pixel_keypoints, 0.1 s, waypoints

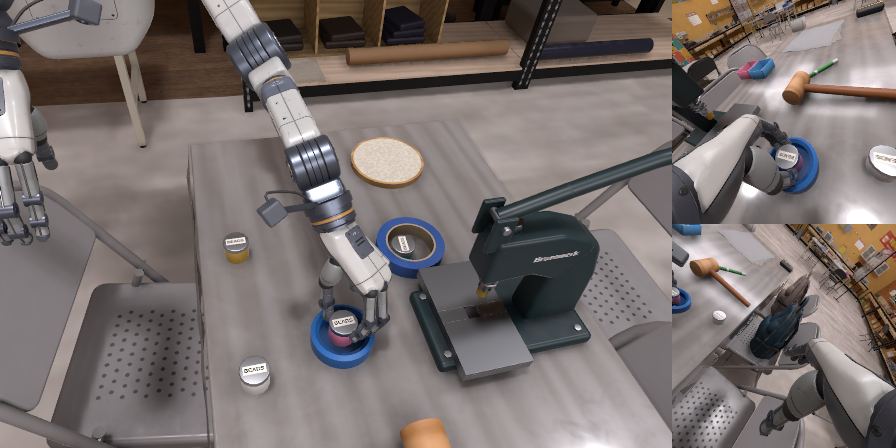R -333 -34 562, -7 68 73, 24 72 -65, 96, tips 15 -12 123, 21 106 124, 4 106 125, -13 107 122, -28 104 102. L 11 134 679, -19 84 51, -83 -42 38, 31, tips 15 -23 124, 24 -70 125, 6 -69 125, -11 -43 56, -22 -42 51. Camera 628, 7 -68 -73

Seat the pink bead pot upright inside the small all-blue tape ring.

R163320500 L525542506496637501518657509t501483496i499508498m500509497r500500500l500500500
